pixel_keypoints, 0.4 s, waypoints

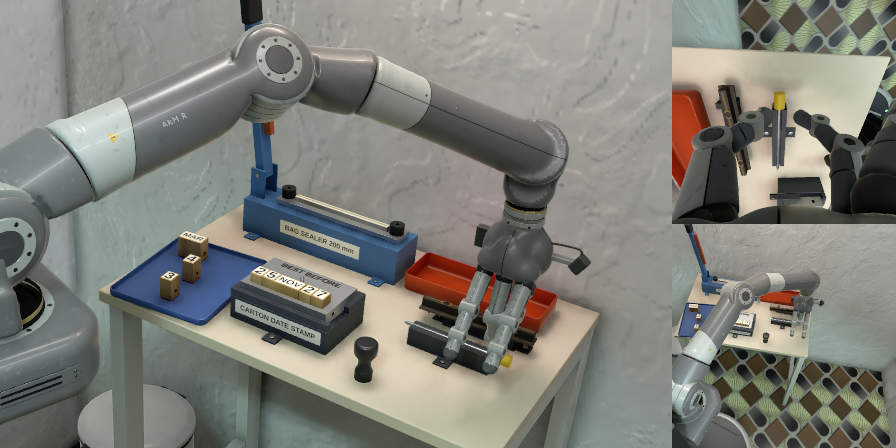R 249 156 1508, -8 90 42, -52 32 -79, 25, tips 0 -25 176, 30 124 157, 0 23 178, -30 123 159. Base. Camera 903, 7 -88 -46

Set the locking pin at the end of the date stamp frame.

R684555500675652500666669502t500500500i500500500r500502498 B500500500
